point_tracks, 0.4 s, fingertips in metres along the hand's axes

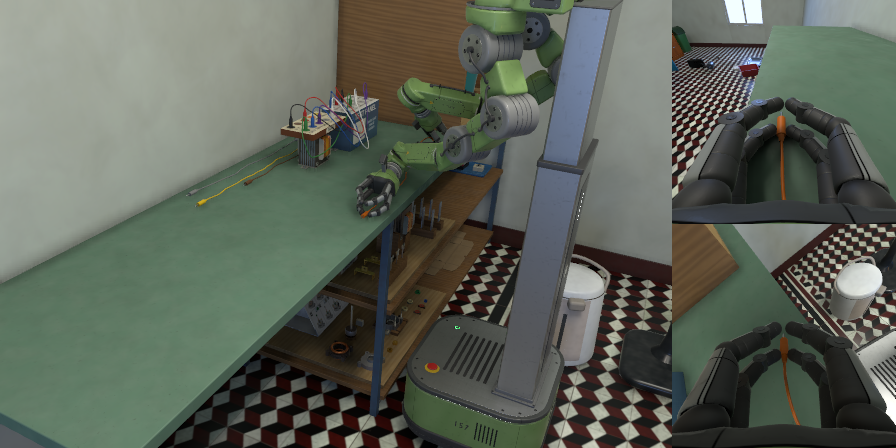R 347 -307 2129, 44 39 81, 51 64 -58, 3, tips 18 -10 146, 18 10 146, -18 11 147, -18 -11 147. L 82 -49 1721, -48 62 -63, -87 -24 43, 1, tips 18 8 147, 18 -8 147, -18 -16 149, -18 10 147. Base. Camera 742, 3 -90 -44
0: (425.3, 114.9, 2.031)
1: (434.4, 131.6, 2.135)
2: (438.5, 135.3, 2.122)
3 thumb: (0.018, -0.010, 0.146)
4 index: (0.018, 0.010, 0.146)
5 middle: (-0.018, 0.011, 0.147)
6 ring: (-0.018, -0.011, 0.147)
10: (383.3, 180.6, 1.796)
11: (361.4, 204.6, 1.725)
12: (368.1, 206.3, 1.716)
13 thumb: (0.018, 0.008, 0.147)
14 index: (0.018, -0.008, 0.147)
15 middle: (-0.018, -0.016, 0.149)
16 ring: (-0.018, 0.010, 0.147)
base: (0.000, 0.000, 0.000)

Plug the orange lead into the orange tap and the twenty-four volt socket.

0: (423.7, 112.5, 2.031)
1: (432.5, 129.6, 2.136)
2: (436.5, 133.5, 2.122)
5 middle: (-0.018, -0.009, 0.138)
6 ring: (-0.018, 0.008, 0.138)
10: (383.2, 178.7, 1.792)
11: (360.8, 203.0, 1.724)
12: (368.2, 204.9, 1.714)
13 thumb: (0.018, 0.009, 0.147)
14 index: (0.018, -0.010, 0.147)
15 middle: (-0.018, -0.003, 0.144)
16 ring: (-0.018, 0.009, 0.147)
